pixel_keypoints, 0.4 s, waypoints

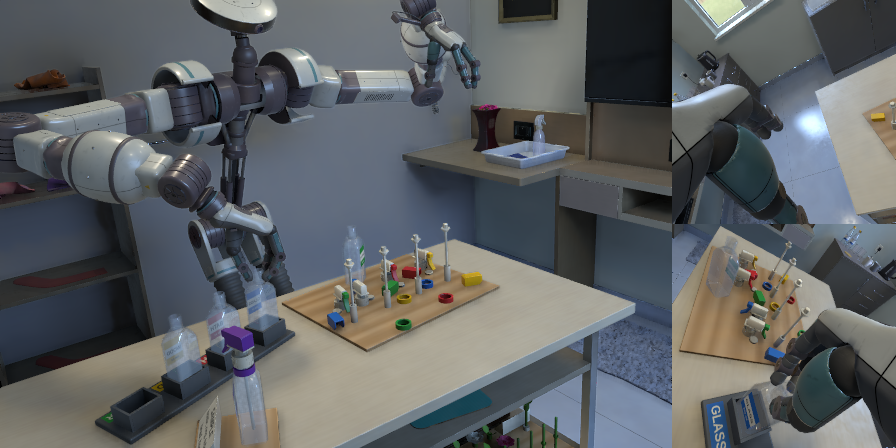R -168 102 1317, 9 95 31, 97 -15 18, 14, tips 22 40 153, 34 73 155, 8 75 154. L 316 -398 1731, 9 95 31, -68 -17 72, 119, tips 21 14 152, 30 -130 154, 6 -130 154. Base. Camera 656, -9 -95 -31

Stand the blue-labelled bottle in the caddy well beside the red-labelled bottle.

R413498501416579502426576500t502514496i498490496m501495498 L609221500592287500631288500 B501501500
